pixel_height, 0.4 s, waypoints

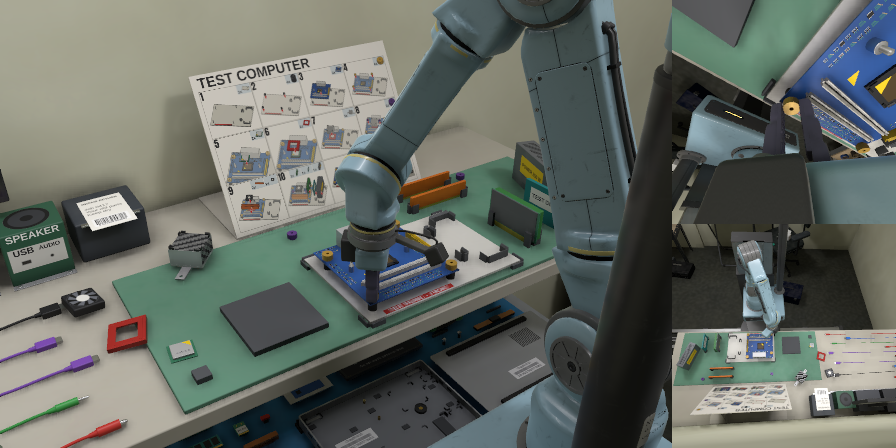R 41 571 786, 0 100 0, 16 0 99, 16. Base. Camera 625, -1 50 86, 100 2 0

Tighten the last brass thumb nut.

R367289054499602500493 B500500500
